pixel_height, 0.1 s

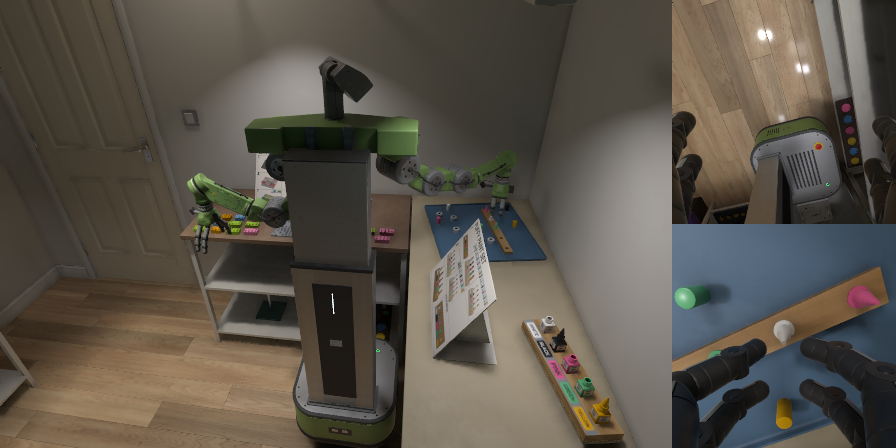R 679 994 1610, 0 100 0, 41 0 91, 24, tips 18 -20 146, 18 20 146, -18 20 146, -18 -20 146. L -554 940 1399, 0 100 0, 46 0 89, 126, tips 18 74 147, 18 -74 147, -18 -74 147, -18 74 147. Base. Camera 1061, -3 54 84, 100 5 0

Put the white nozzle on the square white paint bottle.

R495214046500500500497t500501500i500497499m500497499r500503499 L213239121 B500500500
